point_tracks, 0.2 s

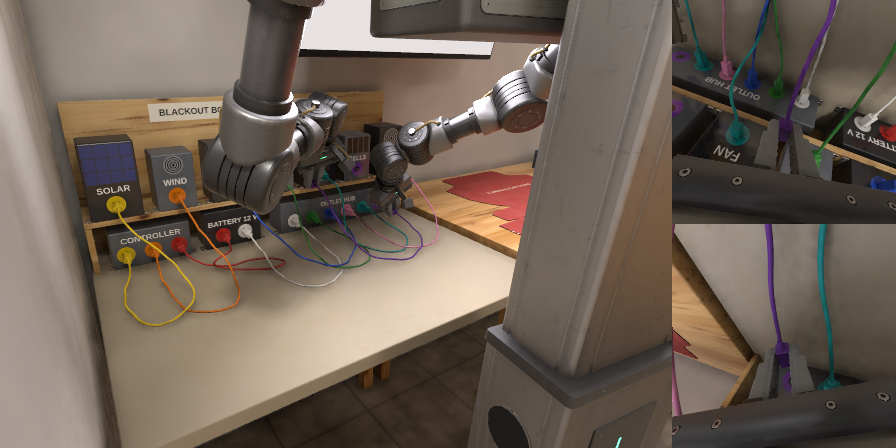R 158 -41 1162, 16 52 84, -76 61 -24, 14. L -58 -103 995, -17 57 80, -84 35 -43, 14. Base. Camera 437, 2 -93 -38
0: (389.2, 182.7, 1.061)
1: (395.5, 204.8, 1.166)
2: (386.8, 212.1, 1.158)
10: (317.9, 144.5, 0.899)
11: (304.9, 182.6, 0.988)
12: (317.0, 178.3, 1.002)
base: (0.000, 0.000, 0.000)

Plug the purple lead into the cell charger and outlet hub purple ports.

0: (388.4, 182.6, 1.066)
1: (392.8, 205.6, 1.170)
2: (387.7, 209.9, 1.165)
10: (318.1, 144.4, 0.898)
11: (307.6, 181.6, 0.990)
12: (314.7, 179.1, 0.999)
